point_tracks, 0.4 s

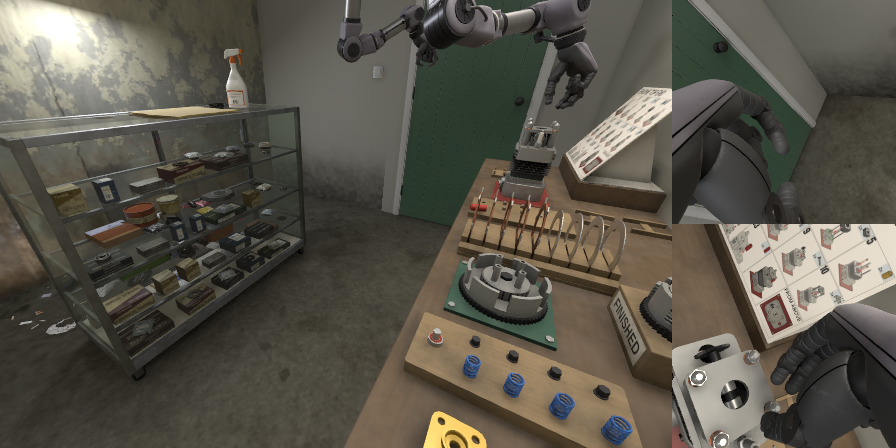R 624 -346 794, -26 89 37, 96 22 16, 24, tips 15 27 124, 22 66 125, 5 67 126, -11 40 66, -27 38 60. L 426 -750 1340, -1 89 46, -94 14 -30, 13, tips 15 -27 109, 23 -66 110, 5 -43 74, -11 -40 66, -27 -37 59. Base. Camera 1143, 1 -89 -46
0: (579.6, 53.6, 0.750)
1: (548.4, 98.5, 0.790)
2: (561.5, 103.0, 0.797)
3: (0.015, 0.027, 0.124)
4: (0.022, 0.066, 0.125)
5: (0.005, 0.067, 0.126)
6: (-0.011, 0.040, 0.066)
7: (-0.027, 0.038, 0.060)
10: (428.1, 36.2, 1.285)
11: (421.1, 66.1, 1.335)
12: (426.9, 66.2, 1.345)
13: (0.015, -0.027, 0.109)
14: (0.023, -0.066, 0.110)
15: (0.005, -0.043, 0.074)
16: (-0.011, -0.040, 0.066)
17: (-0.027, -0.037, 0.059)
base: (0.000, 0.000, 0.000)

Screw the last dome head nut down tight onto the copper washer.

0: (571.2, 55.0, 0.775)
1: (546.1, 97.5, 0.797)
2: (551.5, 102.5, 0.824)
4: (0.023, 0.066, 0.125)
5: (0.005, 0.067, 0.125)
7: (-0.027, 0.038, 0.059)
10: (428.1, 36.2, 1.285)
11: (421.0, 66.1, 1.335)
12: (426.9, 66.2, 1.345)
13: (0.015, -0.027, 0.108)
16: (-0.012, -0.040, 0.065)
17: (-0.027, -0.038, 0.059)
